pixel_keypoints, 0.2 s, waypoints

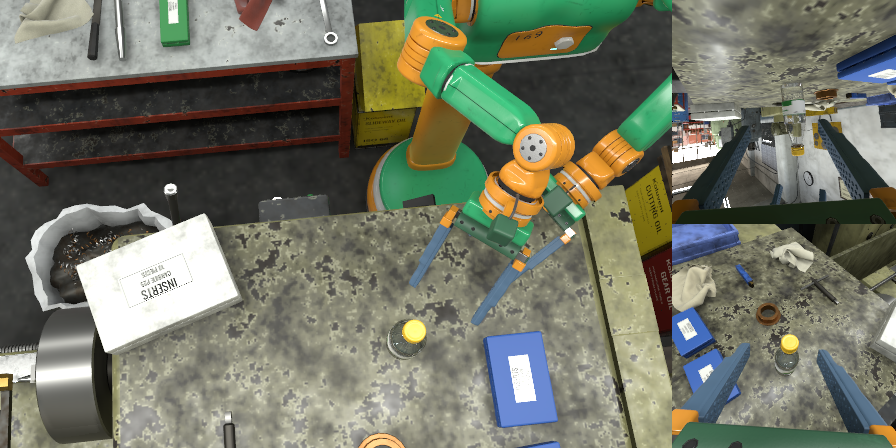R 144 92 834, -38 78 50, -84 -52 17, 80. L 241 43 990, -74 64 20, 60 77 -23, 80. Camera 1063, 1 -28 -96

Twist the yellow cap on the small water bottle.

R652496494634638489568572489 L719465500
